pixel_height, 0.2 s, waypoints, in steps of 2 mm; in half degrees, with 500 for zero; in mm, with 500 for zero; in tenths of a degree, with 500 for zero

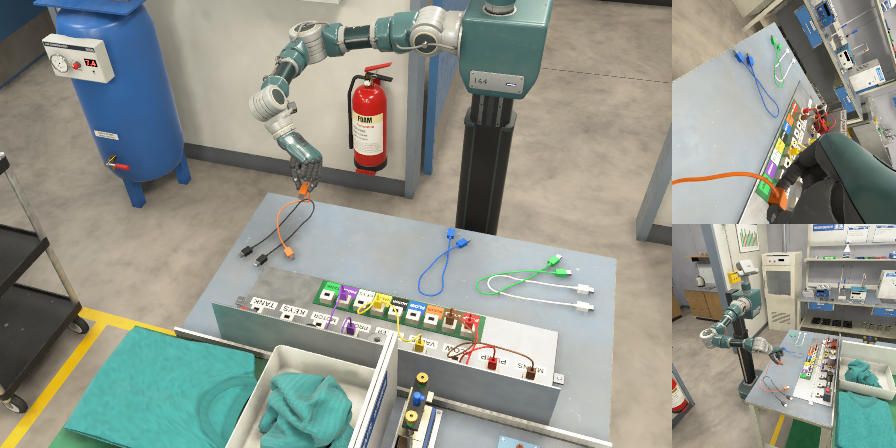R -131 1001 1220, -13 93 -33, 93 0 -37, 5, tips 15 33 123, 16 61 125, 7 45 63, -11 42 56, -22 42 51. Base. Camera 2003, -4 68 73, 100 5 0

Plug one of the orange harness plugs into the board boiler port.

R303169525518534488495t501512496i502488496m500500500r500500500l501500500 B500500500
